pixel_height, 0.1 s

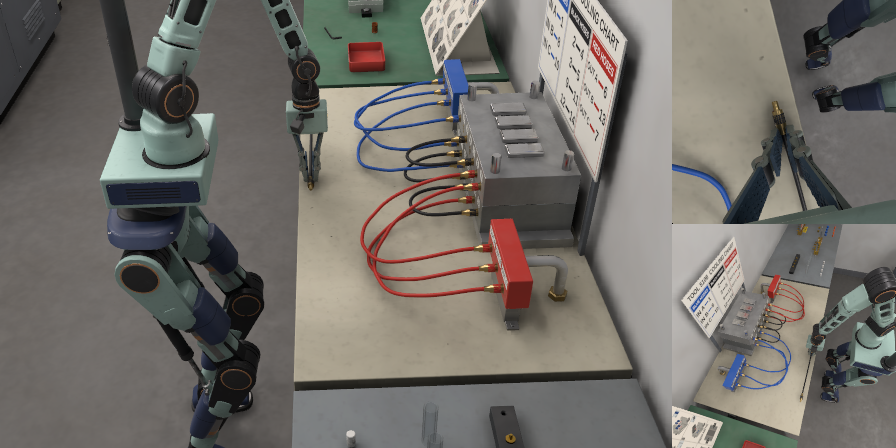R -94 1074 1592, 1 100 -7, -100 0 -3, 9. Base. Camera 1095, -2 61 79, 100 3 0

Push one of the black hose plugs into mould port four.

R309170024500500500491
